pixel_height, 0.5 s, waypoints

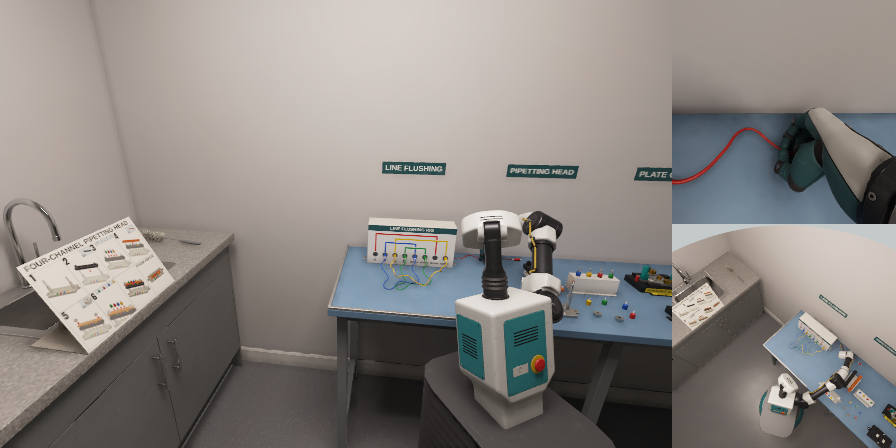R 717 751 1518, -12 98 12, 70 0 71, 0, tips 18 38 106, 20 51 108, 7 43 69, -10 40 61, -21 40 55. Base. Camera 746, 0 34 94, 100 0 0

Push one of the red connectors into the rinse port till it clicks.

R482259000500500500501t501505498i500494497m500500495r500501495l499501496 B500500500
